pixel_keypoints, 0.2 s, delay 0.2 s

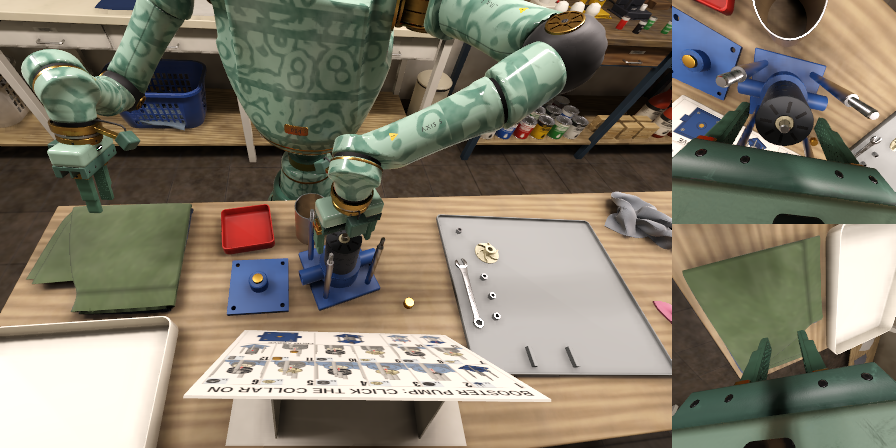R -451 -46 595, -15 82 56, 14 57 -81, 38. L 15 32 623, -8 58 81, 93 -26 27, 92. Base. Camera 660, 8 -59 -81

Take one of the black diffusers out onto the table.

R246372500 L513465501522515492489529509
